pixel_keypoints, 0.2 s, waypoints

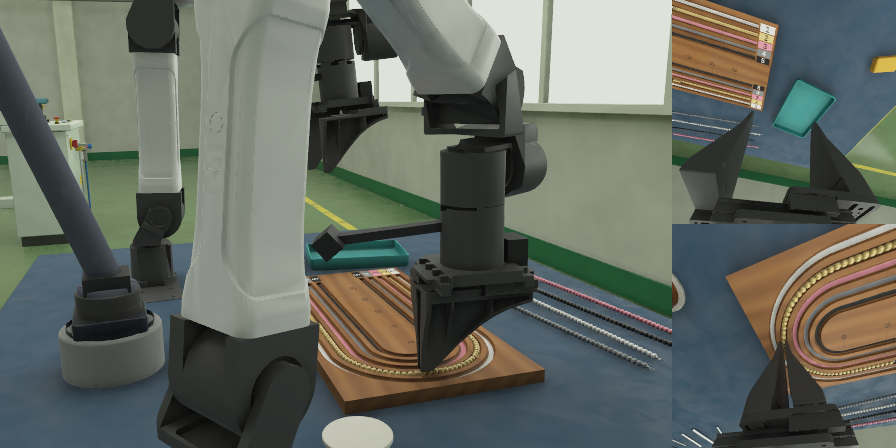R 84 126 581, 3 98 21, -16 -20 97, 4. L -26 -91 928, 11 98 19, -34 -14 93, 75. Camera 272, -2 -98 -20

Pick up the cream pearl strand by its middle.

R588485499591677502585665495
